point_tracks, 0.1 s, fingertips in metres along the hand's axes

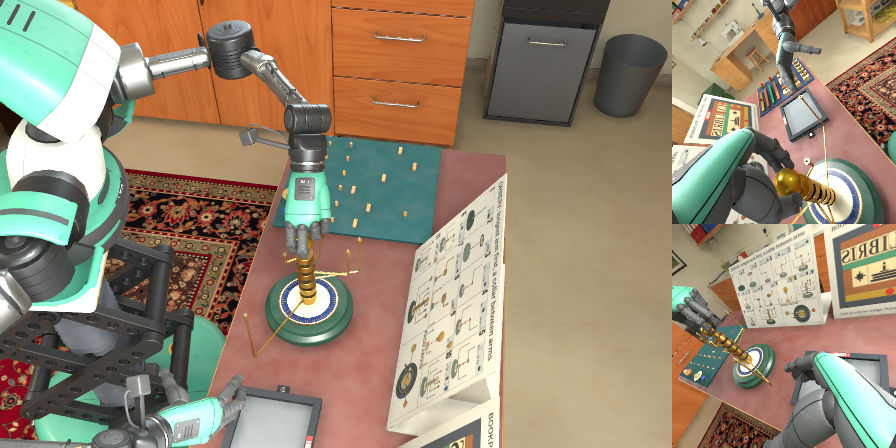R -215 248 1054, -13 -32 94, 97 16 19, 96, tips 15 -12 123, 21 106 124, 4 106 125, -13 107 122, -28 104 102. L -62 30 1181, 4 66 75, 6 -75 66, 28, tips 17 -23 124, 24 -65 125, 6 -67 125, -10 -42 56, -22 -42 51. Base. Camera 1869, -2 -67 -74
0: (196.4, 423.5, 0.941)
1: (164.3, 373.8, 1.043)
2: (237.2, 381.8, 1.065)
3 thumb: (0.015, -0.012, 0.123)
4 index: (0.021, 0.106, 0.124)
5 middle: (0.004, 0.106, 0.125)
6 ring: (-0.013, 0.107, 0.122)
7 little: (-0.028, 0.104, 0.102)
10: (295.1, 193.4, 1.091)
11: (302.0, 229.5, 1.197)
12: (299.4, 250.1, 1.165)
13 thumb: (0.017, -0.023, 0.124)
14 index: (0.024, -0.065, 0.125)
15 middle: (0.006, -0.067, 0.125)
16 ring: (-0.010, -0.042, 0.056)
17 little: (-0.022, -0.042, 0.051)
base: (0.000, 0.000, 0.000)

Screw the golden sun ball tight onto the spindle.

0: (197.2, 424.1, 0.942)
1: (164.9, 374.3, 1.043)
2: (237.8, 382.2, 1.065)
10: (297.0, 194.0, 1.091)
11: (306.8, 234.4, 1.190)
12: (297.0, 246.7, 1.172)
13 thumb: (0.015, -0.037, 0.121)
14 index: (0.023, -0.056, 0.123)
15 middle: (0.006, -0.061, 0.123)
16 ring: (-0.010, -0.043, 0.056)
